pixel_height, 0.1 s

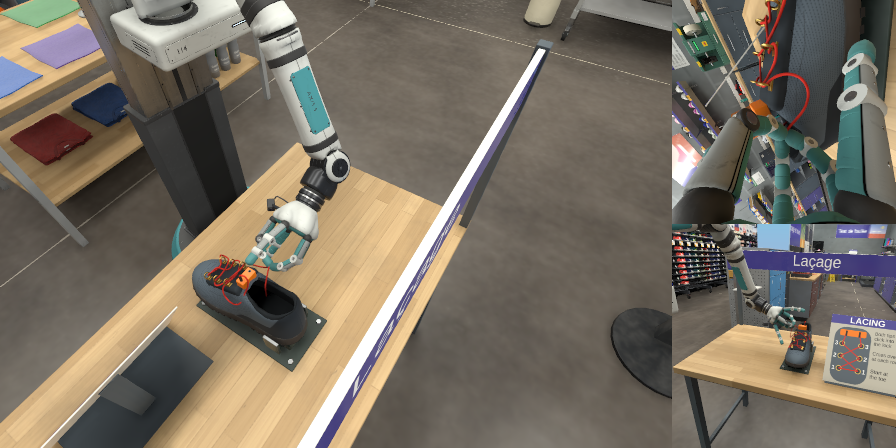R -136 685 407, -49 45 -75, 87 29 -40, 0, tips 0 -7 135, 101 -33 139, 6 5 136, -6 5 136, -93 -30 143. Base. Camera 849, 0 80 61, 100 0 0

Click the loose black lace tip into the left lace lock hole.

R269260181t500507495i502500499m494495494r506496495l500500500 B500500500
